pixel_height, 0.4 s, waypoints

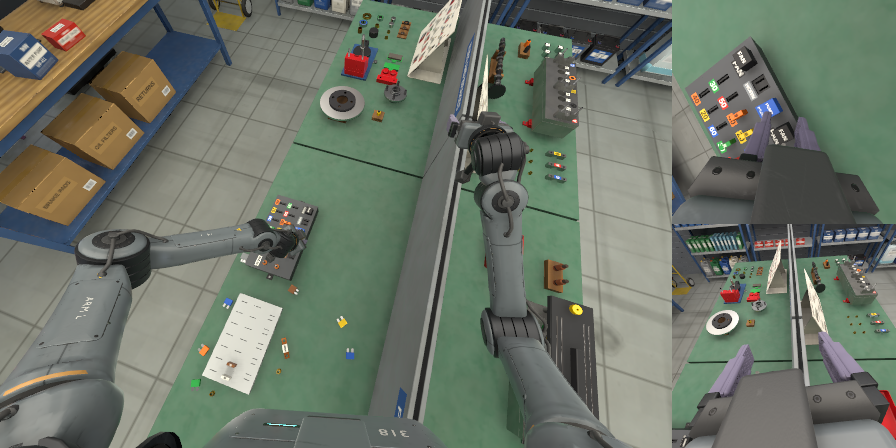R 343 462 450, 23 49 84, 97 -9 -22, 94. L -137 864 280, 13 91 39, 51 27 -81, 36. Base. Camera 973, 0 93 36, 100 0 0

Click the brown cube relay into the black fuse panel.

R472122511 L292266104480572530500 B500500500
